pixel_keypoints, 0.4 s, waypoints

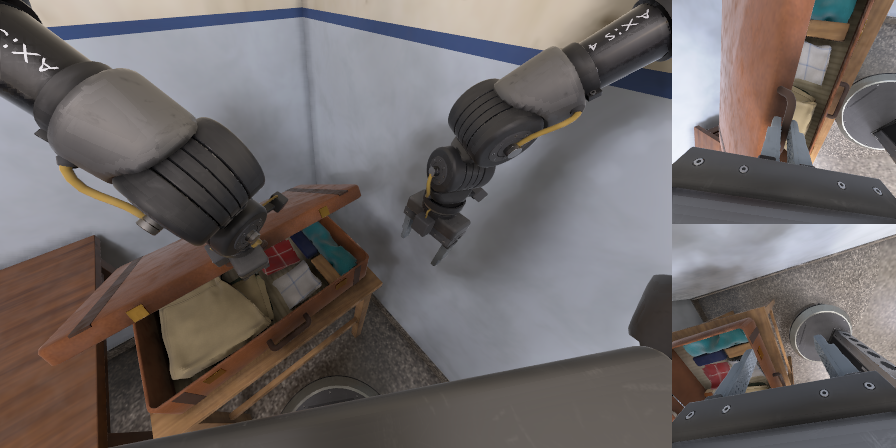R 193 49 510, -1 66 75, 56 62 -55, 81. L -179 65 449, -23 36 90, 57 81 -17, 10. Base. Head -9 49. Camera 753, 0 -66 -75

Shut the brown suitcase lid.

R600474503566510502600553502 L411548566422579547417564547 B500500500
